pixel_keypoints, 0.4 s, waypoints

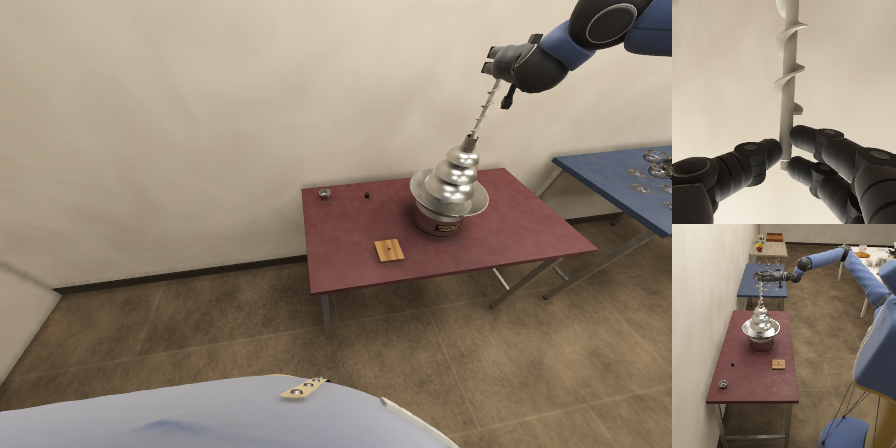R 450 -422 582, 36 -57 74, -93 -28 24, 4, tips 0 -13 176, 15 14 178, -15 13 178. Base. Camera 768, -1 -67 -74

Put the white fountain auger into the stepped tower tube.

R655340660652328639646326635t500516493i500488495m500488495 B500500500
